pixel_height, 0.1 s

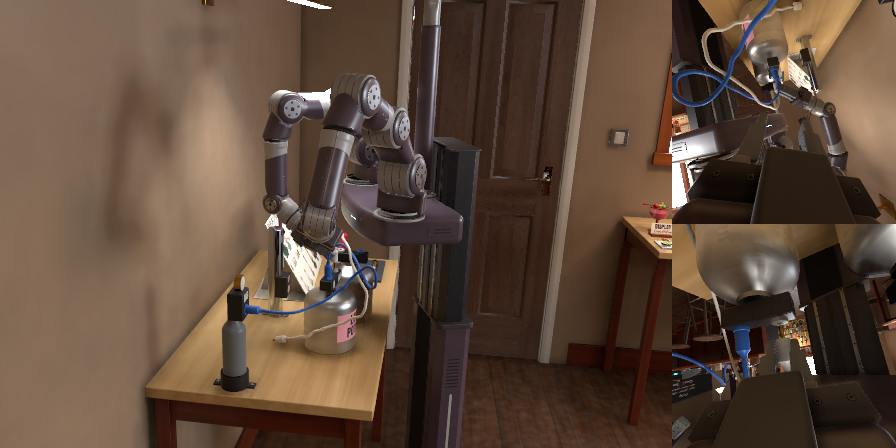R 4 600 1764, 74 59 -33, 40 1 91, 19. L -25 466 1476, 0 48 88, -89 -40 22, 46. Base. Camera 865, 1 28 96, 100 -3 0

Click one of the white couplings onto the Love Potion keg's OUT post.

R331255260500500500481 L319239398 B500500500
